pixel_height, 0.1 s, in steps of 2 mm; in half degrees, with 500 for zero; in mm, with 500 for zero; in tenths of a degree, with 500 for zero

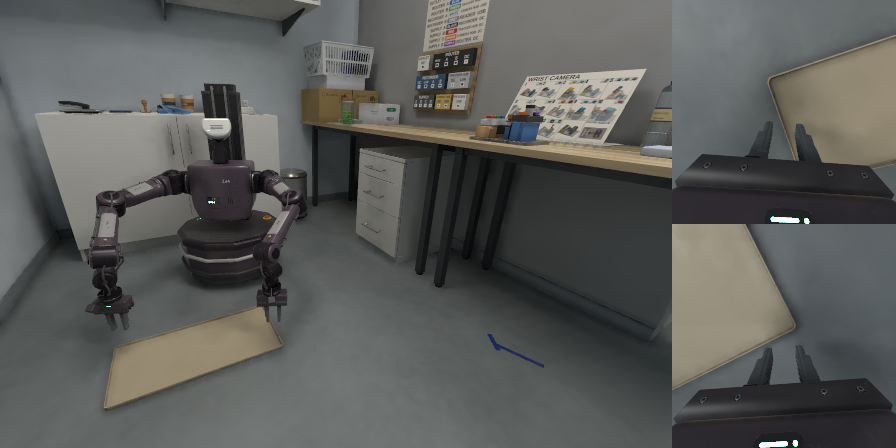R -780 774 884, 0 100 0, -99 0 -10, 32. L -226 775 946, -1 100 1, -99 0 -11, 32. Base. Camera 868, 1 37 93, 100 -2 0

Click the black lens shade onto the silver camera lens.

R119325047 L273317046 B517441553
